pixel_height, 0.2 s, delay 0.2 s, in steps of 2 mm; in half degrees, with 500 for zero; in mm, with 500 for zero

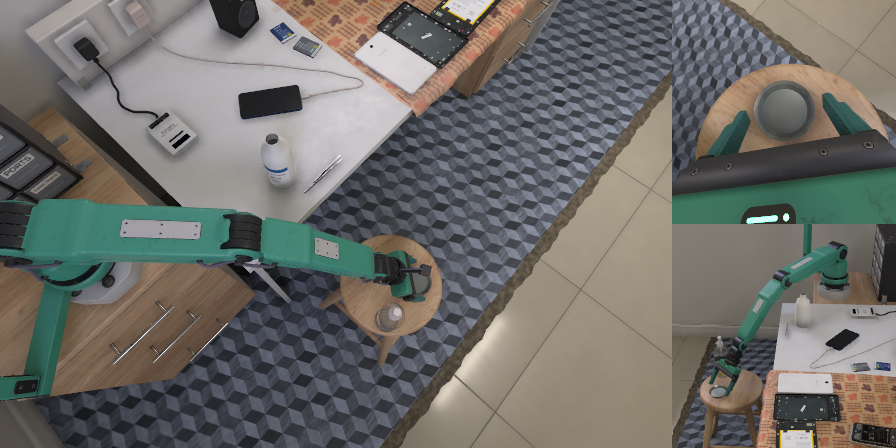R 209 996 195, 58 81 1, 13 -8 -99, 98. Camera 1477, -1 94 34, 100 1 0

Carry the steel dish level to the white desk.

R416279236500500500500
